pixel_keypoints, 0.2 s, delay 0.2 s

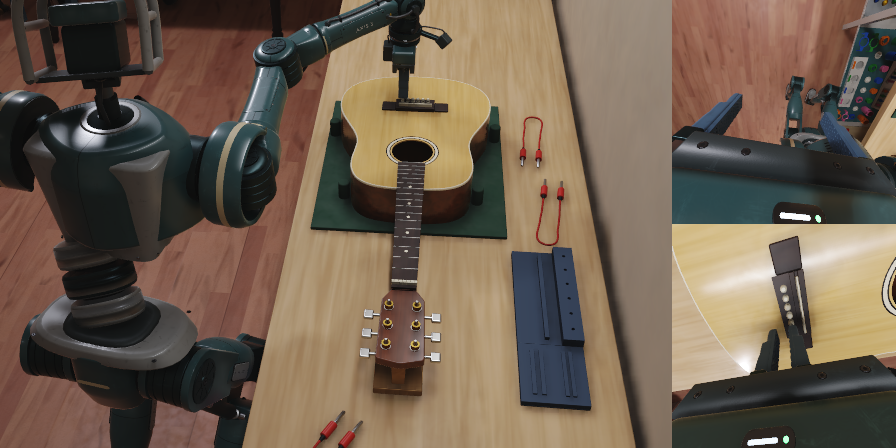R 148 -294 1877, 3 76 65, -11 65 -76, 15. L -572 -406 1700, 2 76 65, 96 16 -23, 110. Base. Camera 1119, -2 -76 -65

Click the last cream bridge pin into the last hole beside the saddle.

R567230503566297502566309502 L198123500 B500500500
